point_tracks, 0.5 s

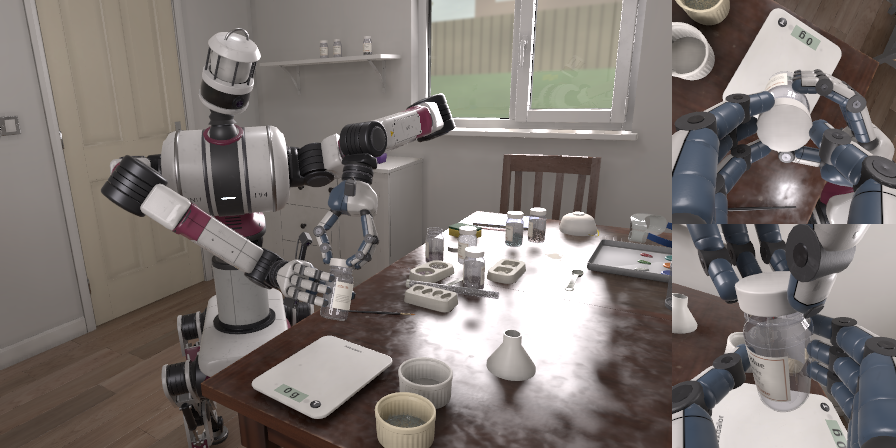R -2 125 943, 66 12 -74, -71 -24 -66, 43, tips 0 -33 144, 23 28 147, 0 27 147, -23 27 147. L 15 64 950, -17 97 -16, -97 -13 21, 41, tips 0 30 144, 23 -17 146, 0 -28 146, -23 -17 146. Camera 1284, -4 -96 -27
0: (295.1, 277.7, 1.033)
1: (345.5, 293.0, 0.964)
2: (321.5, 287.8, 0.922)
3: (0.000, -0.033, 0.144)
4: (0.023, 0.028, 0.147)
5: (0.000, 0.027, 0.147)
6: (-0.023, 0.027, 0.147)
10: (353.1, 195.3, 0.970)
11: (327.2, 254.8, 0.957)
12: (358.8, 259.5, 0.944)
13: (0.000, 0.030, 0.144)
14: (0.023, -0.017, 0.146)
15: (0.000, -0.028, 0.146)
16: (-0.023, -0.017, 0.146)

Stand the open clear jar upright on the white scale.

0: (298.2, 278.2, 1.039)
1: (343.4, 292.2, 0.959)
2: (323.8, 288.0, 0.929)
3: (0.000, 0.000, 0.133)
4: (0.023, 0.006, 0.140)
5: (0.000, 0.006, 0.140)
6: (-0.023, 0.006, 0.140)
10: (352.9, 194.4, 0.970)
11: (332.9, 253.7, 0.938)
12: (352.7, 258.4, 0.963)
13: (0.000, -0.003, 0.131)
14: (0.023, 0.000, 0.140)
15: (0.000, -0.008, 0.140)
16: (-0.023, 0.001, 0.139)
